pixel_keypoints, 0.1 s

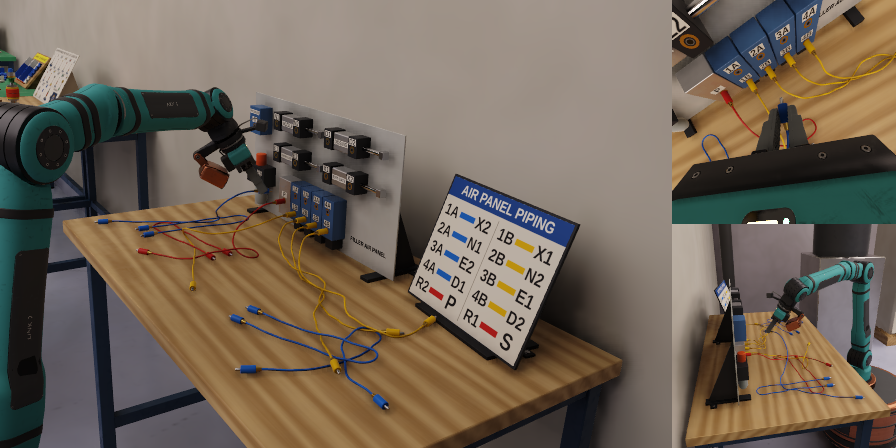R -183 -90 1637, 48 78 40, 24 33 -92, 12. Base. Camera 617, 5 -95 -32

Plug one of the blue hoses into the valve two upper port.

R413386493435442499439445507 B500500500
